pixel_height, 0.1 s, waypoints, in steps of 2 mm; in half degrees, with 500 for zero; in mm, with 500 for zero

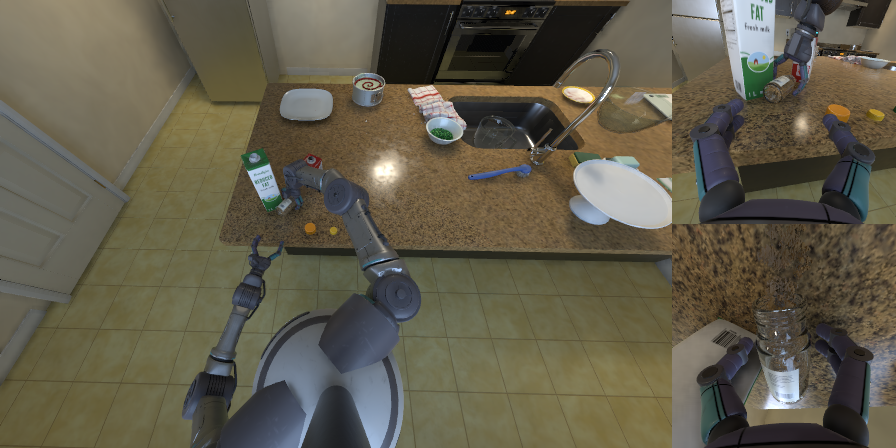R -164 672 481, -27 96 6, 79 26 -56, 52, tips 0 -32 96, 8 31 97, -8 31 97. L -207 635 301, 21 4 98, 98 0 -21, 66, tips 0 39 96, 8 -38 97, -8 -39 97. Camera 1604, 0 87 50, 100 0 0

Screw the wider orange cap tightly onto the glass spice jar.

R290200466500500500489t500505500i500494500m500494500 L269240485500501500501t500500500i500500500m500500500
